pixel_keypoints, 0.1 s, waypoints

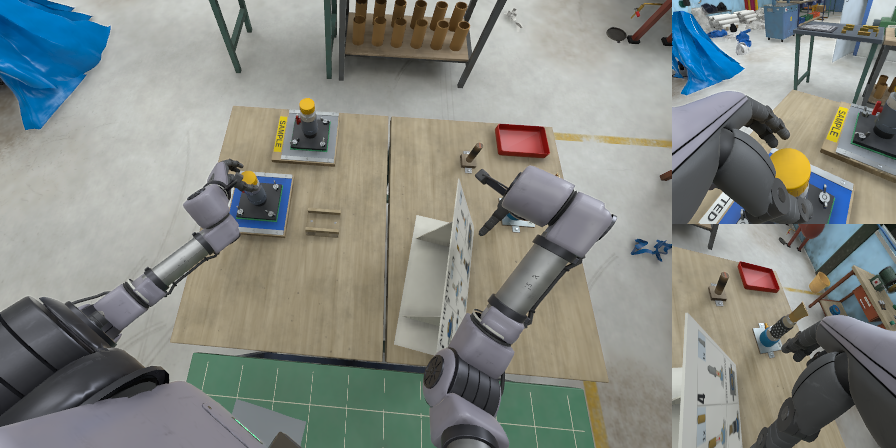R 367 -15 656, -4 48 88, 80 -51 32, 96, tips 15 -12 123, 26 105 124, 5 106 125, -16 106 122, -40 102 103. L -258 -132 844, 43 -5 90, 65 71 -27, 69, tips 15 -5 124, 24 -88 125, 5 -89 125, -11 -40 66, -27 -38 60. Base. Camera 924, 0 -36 -93

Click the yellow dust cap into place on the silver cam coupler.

R697442500t500500500i500500500r500500500 L377425507417443510403419503t500490500i499511500m500510500r500500500l500500500
